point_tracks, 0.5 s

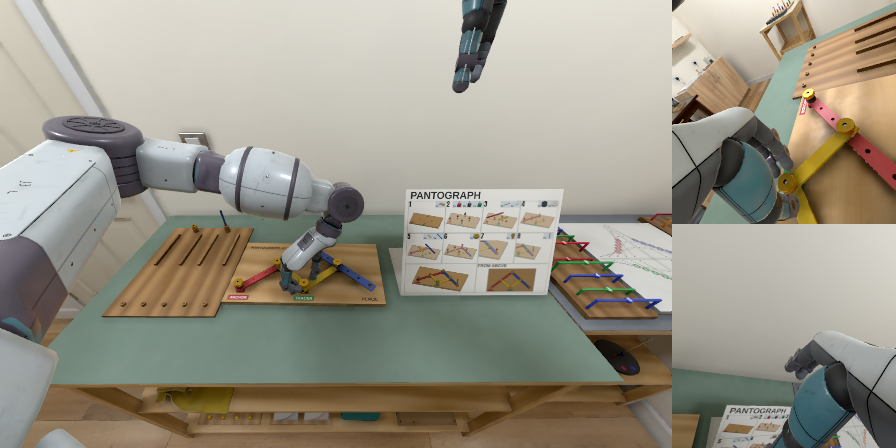R 208 -242 362, 0 77 63, 45 -56 69, 119, tips 21 -14 152, 30 130 154, 6 130 155. L -87 153 615, 1 78 62, 82 -37 45, 32, tips 22 -31 153, 34 -84 155, 9 -84 154. Base. Camera 570, 0 -77 -63
0: (498.1, -40.0, 0.286)
1: (461.4, 77.9, 0.314)
2: (466.1, 68.9, 0.410)
3: (0.021, -0.014, 0.152)
4: (0.030, 0.130, 0.154)
5: (0.006, 0.130, 0.155)
10: (298.4, 247.6, 0.541)
11: (311.4, 274.3, 0.627)
12: (294.8, 283.3, 0.604)
13: (0.022, -0.031, 0.153)
14: (0.034, -0.084, 0.155)
15: (0.009, -0.084, 0.154)
base: (0.000, 0.000, 0.000)

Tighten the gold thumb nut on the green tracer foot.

0: (497.8, -38.8, 0.287)
1: (461.4, 78.6, 0.315)
2: (465.8, 69.4, 0.411)
10: (298.9, 246.6, 0.543)
11: (306.9, 272.2, 0.634)
12: (299.3, 284.3, 0.601)
13: (0.022, -0.037, 0.152)
14: (0.033, -0.080, 0.153)
15: (0.009, -0.080, 0.153)
